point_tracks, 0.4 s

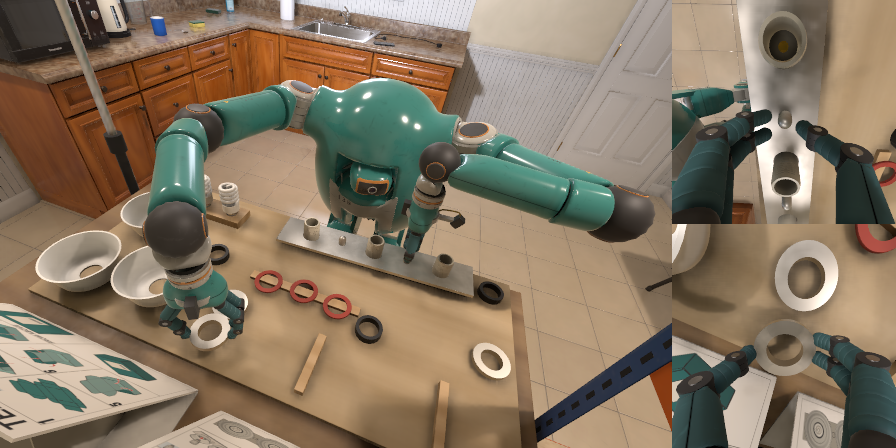R -222 183 560, -9 75 65, 98 -6 20, 59, tips 0 -39 145, 12 38 147, -12 38 147. L 170 62 738, -7 74 67, -37 60 -71, 26, tips 0 22 145, 12 -21 146, -12 -21 147. Base. Camera 1462, 9 -75 -65
0: (194.1, 285.0, 0.482)
1: (183.5, 330.9, 0.553)
2: (231.7, 325.3, 0.568)
3: (0.000, -0.039, 0.145)
4: (0.012, 0.038, 0.147)
5: (-0.012, 0.038, 0.147)
10: (422.4, 209.9, 0.658)
11: (407.1, 256.8, 0.722)
12: (411.2, 243.6, 0.755)
13: (0.000, 0.022, 0.145)
14: (0.012, -0.021, 0.146)
15: (-0.012, -0.021, 0.147)
base: (0.000, 0.000, 0.000)

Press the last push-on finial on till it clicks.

0: (194.0, 285.0, 0.482)
1: (188.3, 330.3, 0.554)
2: (227.1, 325.8, 0.566)
3: (0.000, -0.025, 0.143)
4: (0.012, 0.027, 0.146)
5: (-0.012, 0.027, 0.145)
10: (424.7, 203.4, 0.661)
11: (409.7, 248.9, 0.731)
12: (414.3, 234.1, 0.764)
13: (0.000, 0.024, 0.145)
14: (0.012, -0.024, 0.146)
15: (-0.012, -0.024, 0.147)
